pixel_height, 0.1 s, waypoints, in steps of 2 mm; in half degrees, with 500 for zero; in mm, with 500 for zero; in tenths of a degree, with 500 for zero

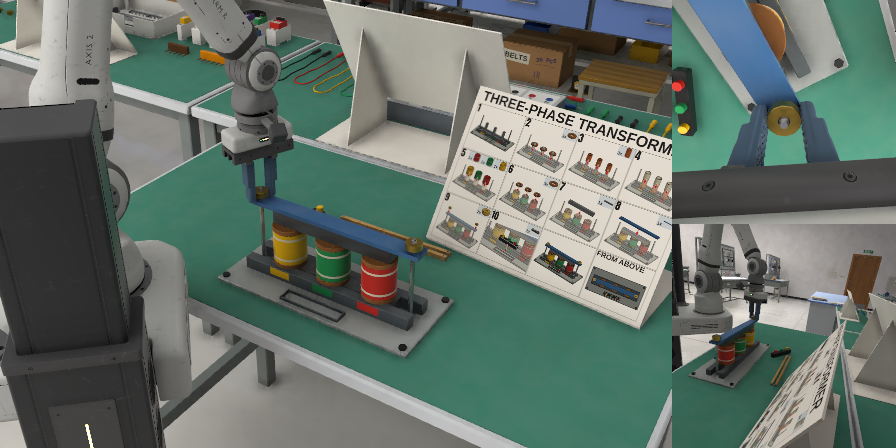R -131 666 1190, 0 100 0, -84 0 -55, 27. Base. Camera 1620, 0 52 85, 100 0 0

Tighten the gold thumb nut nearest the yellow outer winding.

R260189478500500500511 B500500500
